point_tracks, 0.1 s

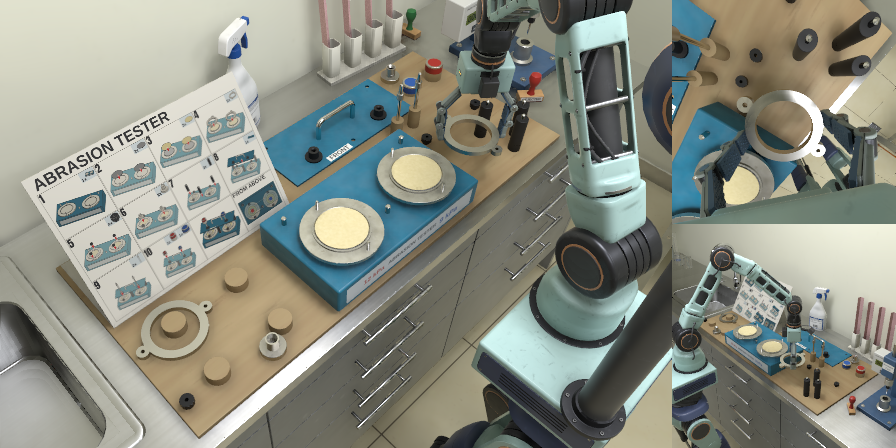R 283 -192 1325, -1 65 76, 100 -4 5, 117. Base. Camera 1002, 1 -65 -76
0: (480.6, 84.5, 1.234)
1: (437.6, 132.5, 1.322)
2: (502.1, 130.2, 1.329)
base: (0.000, 0.000, 0.000)

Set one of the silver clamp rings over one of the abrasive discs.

0: (470.2, 79.9, 1.196)
1: (428.5, 129.6, 1.283)
2: (491.3, 127.4, 1.290)
